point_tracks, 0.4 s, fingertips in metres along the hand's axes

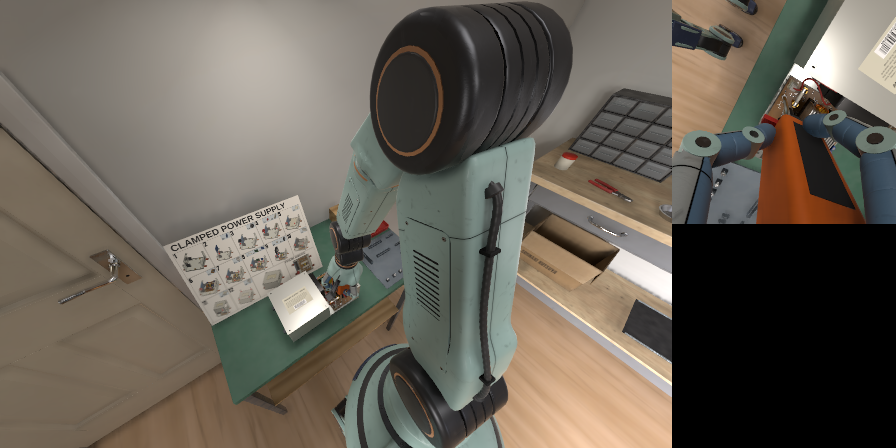R 21 191 679, -4 67 74, -57 -63 53, 33, tips 0 -16 144, 25 12 145, -26 16 145. Base. Camera 769, 0 -68 -73
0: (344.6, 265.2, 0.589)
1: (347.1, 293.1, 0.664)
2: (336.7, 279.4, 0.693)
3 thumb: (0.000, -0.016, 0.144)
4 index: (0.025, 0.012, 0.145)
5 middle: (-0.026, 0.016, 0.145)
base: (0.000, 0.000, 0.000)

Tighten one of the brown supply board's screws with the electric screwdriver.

0: (344.3, 266.5, 0.595)
1: (345.5, 292.3, 0.673)
2: (338.1, 282.5, 0.694)
3 thumb: (0.000, 0.010, 0.128)
4 index: (-0.012, -0.007, 0.121)
5 middle: (0.008, -0.005, 0.123)
